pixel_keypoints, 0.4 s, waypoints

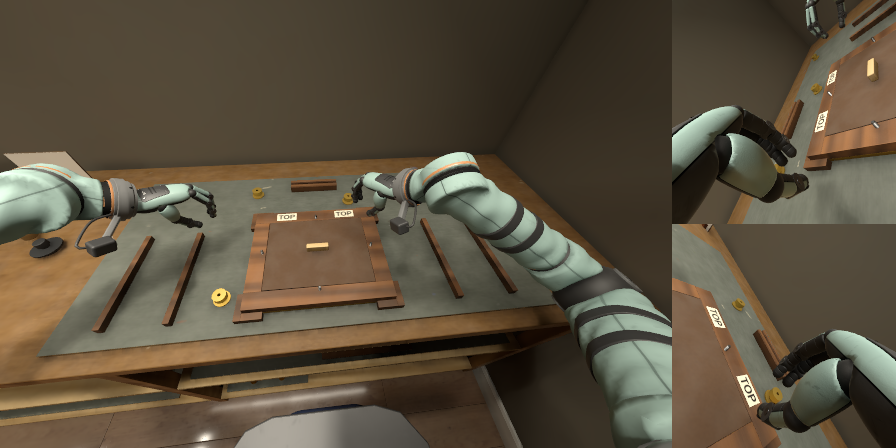R 61 -42 491, -20 46 86, -59 -76 27, 29, tips 12 19 104, 18 60 105, 3 60 105. L -269 -13 456, 20 47 86, -67 71 -23, 19, tips 13 -23 105, 18 -55 105, 4 -55 105. Base. Camera 463, 2 -67 -75

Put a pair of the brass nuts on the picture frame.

R550414505533479508522458502t500500500i500500500m500501499 L315433501361498502374481499t500500500i500500500m500500500 B500500500
